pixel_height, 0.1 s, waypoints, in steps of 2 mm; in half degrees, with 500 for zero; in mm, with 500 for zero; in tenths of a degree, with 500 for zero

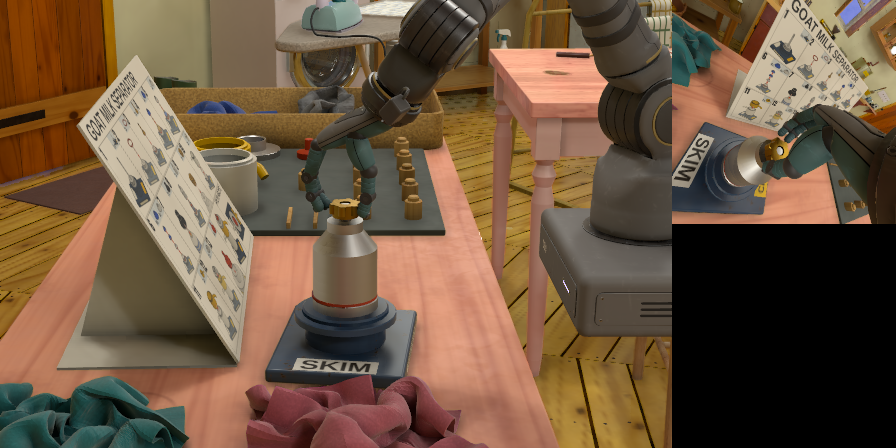R 5 350 1155, 1 100 -1, -87 1 50, 40, tips 13 13 105, 18 65 105, 3 65 105. Base. Camera 1343, 0 31 95, 100 0 0

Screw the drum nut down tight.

R343203497500401501499t500500500i500500500 B500500500
